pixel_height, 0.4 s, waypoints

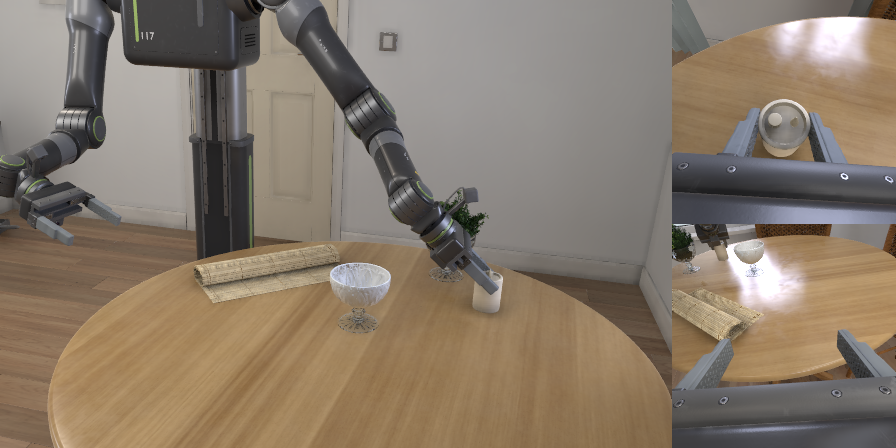R -439 421 1119, 86 34 -38, -41 0 -91, 110. L 301 491 1094, 74 67 -12, -16 0 -99, 49. Camera 548, 1 34 94, 100 -3 0

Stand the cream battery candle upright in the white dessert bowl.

R091227128 L489272073500500500495
